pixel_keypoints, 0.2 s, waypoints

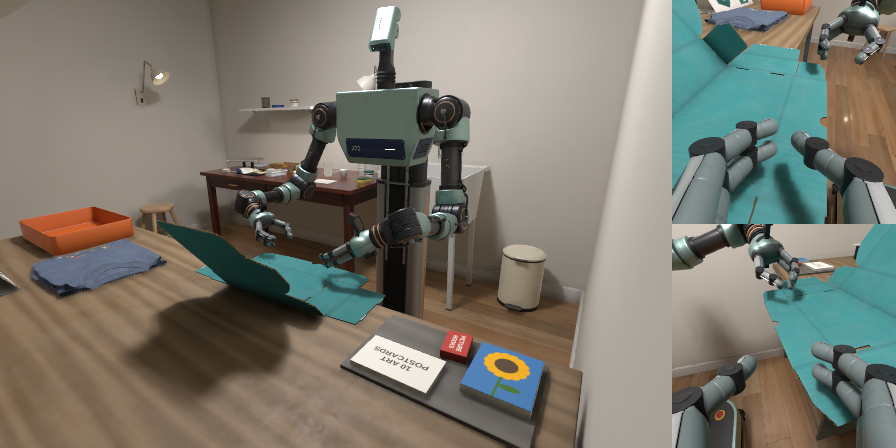R -179 44 1162, 63 52 -57, -74 21 -63, 50, tips 0 -34 146, 12 33 146, -12 34 147. L -21 91 982, -81 38 45, 37 -28 89, 12, tips 0 15 145, 12 -14 146, -12 -13 147. Base. Camera 1230, -2 -96 -29

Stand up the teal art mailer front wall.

R424491499453516501433525496t500500500i500500501m500500500 L527527500492547499488554498t500500500i500500500m500500500 B499500500
